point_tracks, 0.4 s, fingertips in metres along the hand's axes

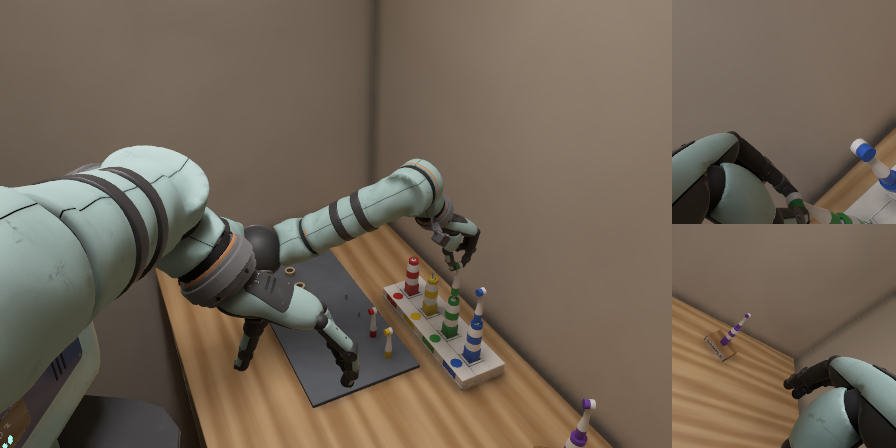R -39 131 501, 1 84 54, 99 4 -9, 81, tips 13 -10 103, 18 89 104, 3 90 105. L 220 70 964, 3 84 54, -89 27 -37, 2, tips 13 -28 104, 13 -48 105, 6 -37 54. Base. Camera 1586, -2 -84 -54
0: (285.1, 260.4, 0.437)
1: (240.2, 360.5, 0.506)
2: (347.0, 367.9, 0.497)
3 thumb: (0.013, -0.010, 0.103)
4 index: (0.018, 0.089, 0.104)
5 middle: (0.003, 0.090, 0.105)
10: (464.0, 204.9, 0.899)
11: (452.6, 264.2, 0.960)
12: (462.6, 260.5, 0.969)
13 thumb: (0.013, -0.028, 0.104)
14 index: (0.013, -0.048, 0.105)
15 middle: (0.006, -0.037, 0.054)
base: (0.000, 0.000, 0.000)

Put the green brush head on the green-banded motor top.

0: (284.7, 260.6, 0.436)
1: (240.0, 360.8, 0.506)
2: (346.8, 368.2, 0.496)
10: (462.5, 210.4, 0.904)
11: (452.3, 268.9, 0.966)
12: (461.2, 265.5, 0.973)
13 thumb: (0.017, -0.052, 0.094)
14 index: (0.018, -0.025, 0.094)
15 middle: (0.006, -0.038, 0.053)
